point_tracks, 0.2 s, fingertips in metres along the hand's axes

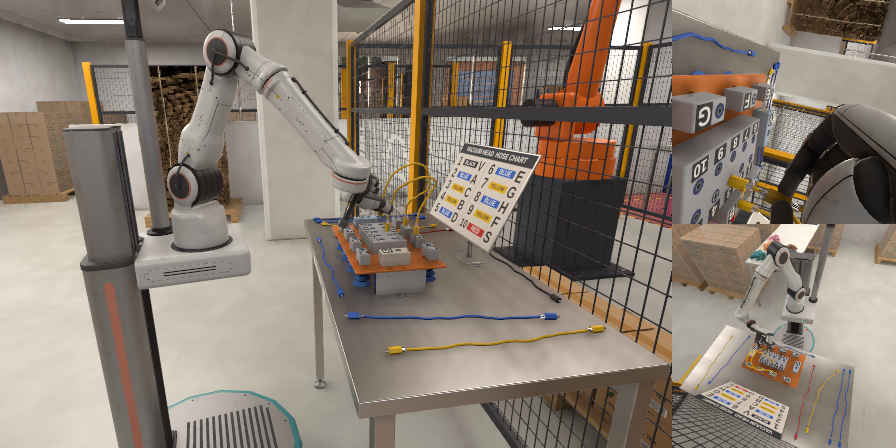R 139 -44 1181, 73 33 60, -55 -23 80, 0, tips 25 51 154, 26 78 157, 10 64 89, -14 61 80, -31 59 72. Base. Camera 1368, -1 -96 -28
0: (353.6, 192.8, 1.109)
1: (384.4, 208.8, 1.173)
2: (380.0, 207.5, 1.189)
3 thumb: (0.025, 0.051, 0.154)
4 index: (0.026, 0.078, 0.157)
5 middle: (0.010, 0.064, 0.089)
6 ring: (-0.014, 0.061, 0.080)
7 little: (-0.031, 0.059, 0.072)
base: (0.000, 0.000, 0.000)

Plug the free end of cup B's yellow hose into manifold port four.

0: (358.8, 203.7, 1.129)
1: (391.0, 212.8, 1.192)
2: (386.7, 211.3, 1.208)
3 thumb: (0.029, 0.074, 0.142)
4 index: (0.030, 0.056, 0.143)
